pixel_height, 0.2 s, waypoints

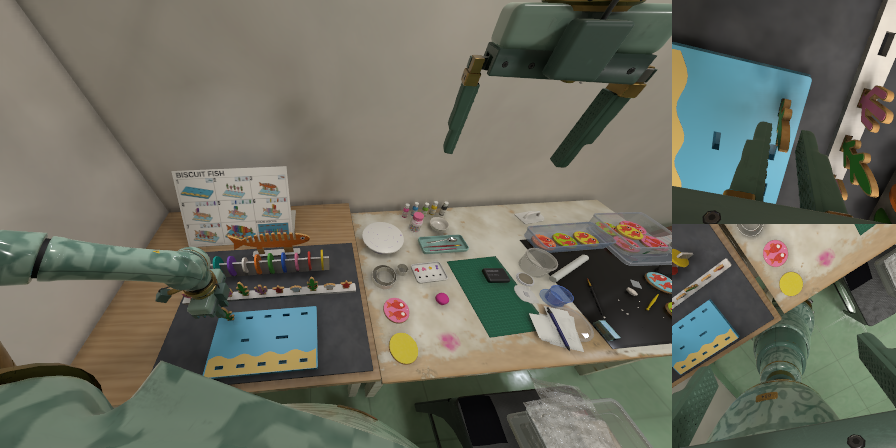R 199 125 249, 0 100 0, 96 0 -26, 110. L -322 620 271, 0 100 0, -8 0 100, 21. Base. Camera 719, 0 71 70, 100 0 0

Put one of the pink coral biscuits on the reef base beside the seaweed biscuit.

R505146594500500500500 L216297130499500499500 B500500500
